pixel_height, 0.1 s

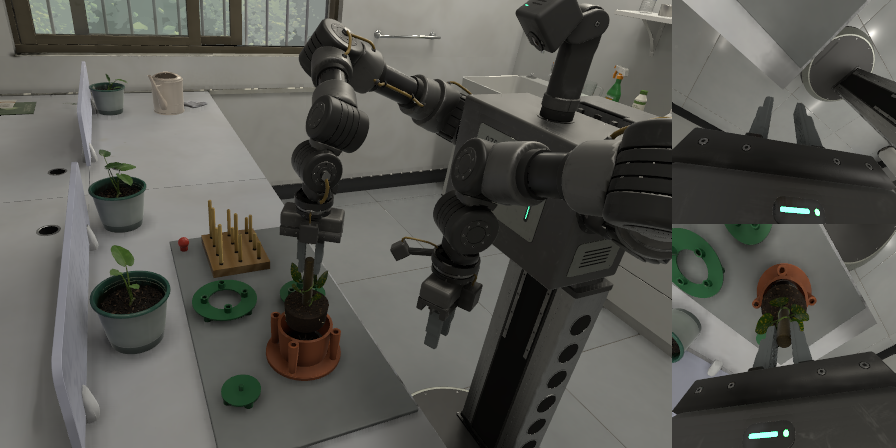R -7 533 771, 0 100 0, 99 0 -12, 19. L 208 526 594, 0 100 0, 60 0 80, 30. Base. Camera 773, 4 49 87, 100 -8 0

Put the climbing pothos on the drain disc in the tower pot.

R308267232500500500497 L437332247 B500500500
